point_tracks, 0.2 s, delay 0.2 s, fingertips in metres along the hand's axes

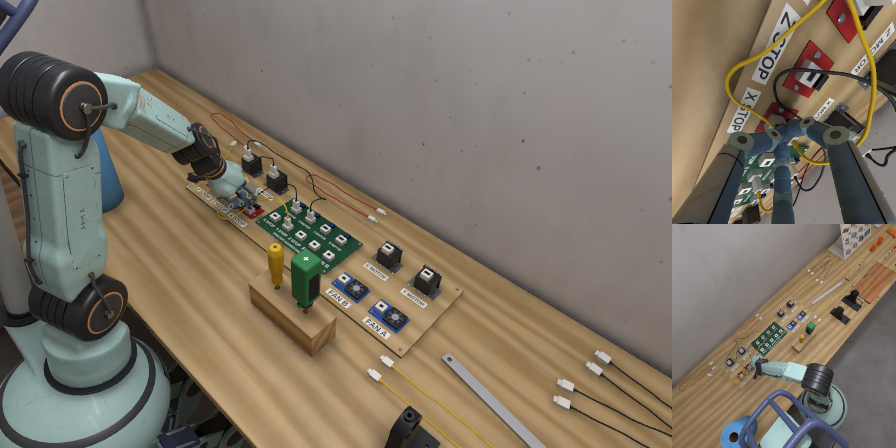R -234 -61 1176, 30 44 85, 61 -77 18, 3, tips 0 -2 144, 13 4 145, -12 4 145. Base. Camera 1679, 4 -73 -69
0: (221.5, 175.4, 1.074)
1: (242.3, 203.1, 1.174)
2: (248.1, 196.3, 1.178)
3 thumb: (0.000, -0.002, 0.144)
4 index: (0.013, 0.004, 0.145)
5 middle: (-0.012, 0.004, 0.145)
base: (0.000, 0.000, 0.000)

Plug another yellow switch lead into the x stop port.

0: (221.6, 176.5, 1.070)
1: (242.7, 203.9, 1.170)
2: (248.0, 197.7, 1.174)
3 thumb: (0.000, 0.009, 0.137)
4 index: (-0.007, -0.004, 0.133)
5 middle: (0.008, -0.005, 0.133)
